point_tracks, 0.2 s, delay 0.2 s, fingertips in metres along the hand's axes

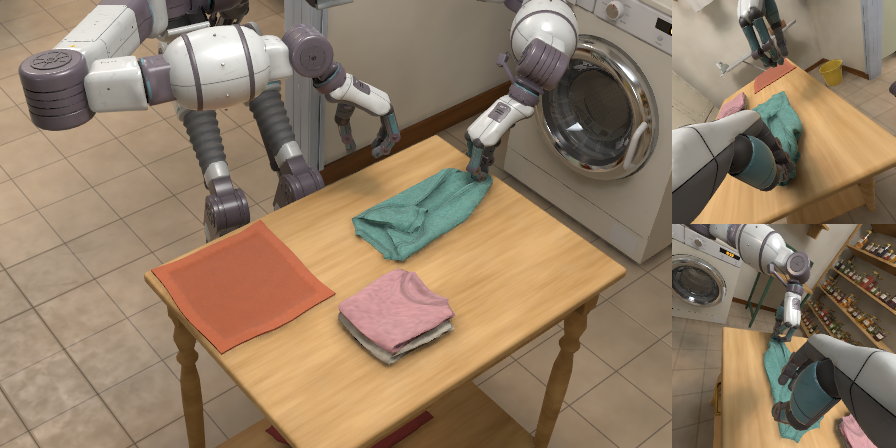R 55 -160 1892, -3 75 66, 100 3 2, 30, tips 21 33 154, 30 83 155, 6 84 155. L 306 -118 2013, -3 74 67, 75 -43 51, 0, tips 18 -55 152, 30 -61 154, 6 -69 153. Base. Camera 2073, 3 -75 -66
0: (366.2, 92.0, 1.813)
1: (350.3, 142.4, 1.892)
2: (375.5, 143.1, 1.893)
3 thumb: (0.021, 0.033, 0.154)
4 index: (0.030, 0.083, 0.155)
5 middle: (0.006, 0.084, 0.155)
10: (488.0, 121.0, 1.932)
11: (483.1, 165.4, 2.018)
12: (476.8, 169.1, 2.008)
13 thumb: (0.018, -0.055, 0.152)
14 index: (0.030, -0.061, 0.154)
15 middle: (0.006, -0.069, 0.153)
base: (0.000, 0.000, 0.000)

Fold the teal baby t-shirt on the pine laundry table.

0: (366.2, 92.0, 1.813)
1: (350.2, 142.4, 1.892)
2: (375.5, 143.0, 1.893)
3 thumb: (0.022, 0.033, 0.154)
4 index: (0.030, 0.084, 0.155)
5 middle: (0.006, 0.084, 0.154)
10: (488.5, 120.5, 1.932)
11: (488.6, 162.0, 2.025)
12: (472.2, 171.7, 1.999)
13 thumb: (0.021, -0.031, 0.153)
14 index: (0.030, -0.082, 0.155)
15 middle: (0.006, -0.084, 0.154)
